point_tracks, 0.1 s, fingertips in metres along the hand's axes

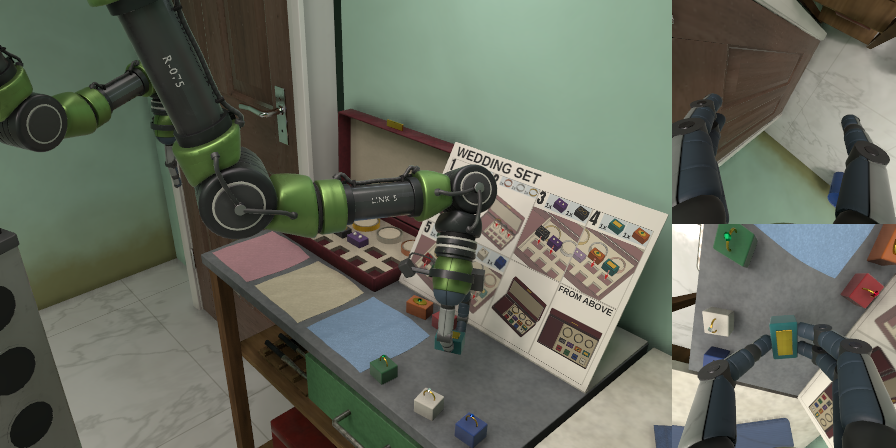R 183 177 997, 7 85 52, 36 -51 78, 23, tips 0 -20 145, 12 21 146, -12 20 147. L -342 -159 1500, 27 57 78, -43 79 -43, 126, tips 0 75 145, 12 -74 147, -12 -74 147. Camera 1514, -4 -88 -47
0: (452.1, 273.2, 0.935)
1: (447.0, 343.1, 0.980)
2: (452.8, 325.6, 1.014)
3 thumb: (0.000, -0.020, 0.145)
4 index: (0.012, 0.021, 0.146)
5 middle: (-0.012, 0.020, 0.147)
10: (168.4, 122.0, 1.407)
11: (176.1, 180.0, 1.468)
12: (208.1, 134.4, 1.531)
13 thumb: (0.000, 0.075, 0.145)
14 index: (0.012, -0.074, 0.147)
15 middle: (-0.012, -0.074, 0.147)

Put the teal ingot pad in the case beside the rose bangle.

0: (447.1, 265.5, 0.946)
1: (444.2, 332.3, 0.996)
2: (444.5, 320.8, 1.020)
3 thumb: (0.000, -0.011, 0.141)
4 index: (0.012, 0.013, 0.144)
5 middle: (-0.012, 0.011, 0.144)
10: (168.4, 122.0, 1.407)
11: (176.1, 180.1, 1.468)
12: (208.1, 134.4, 1.531)
